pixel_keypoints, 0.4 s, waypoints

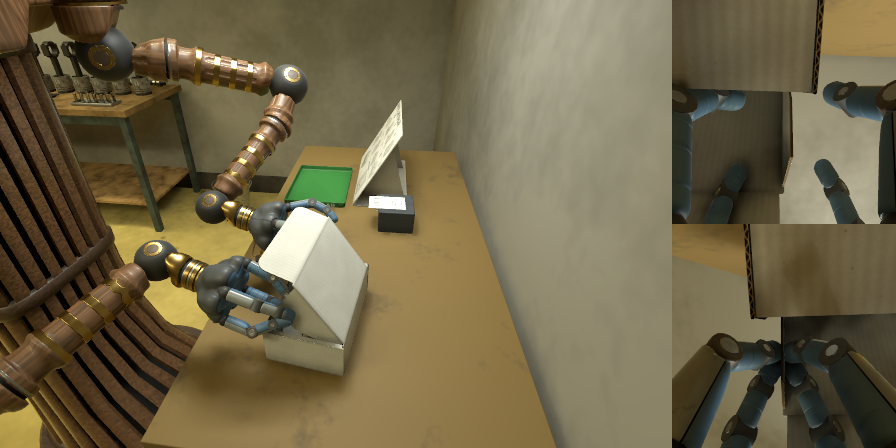R -92 167 695, 94 34 -11, 35 -93 11, 5, tips 0 -14 177, 11 -1 178, 0 10 178, -12 -2 179. L -32 46 878, 95 31 -5, -2 21 98, 118, tips 0 65 179, 61 -4 179, 2 -73 177, -64 0 179. Base. Camera 659, -1 -84 -55

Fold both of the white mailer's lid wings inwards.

R394597501450638502453624501t501505497i486497492m494485491r516508490 L438507500486536497484523504t500499500i518508499m496502502r499500500 B500500500
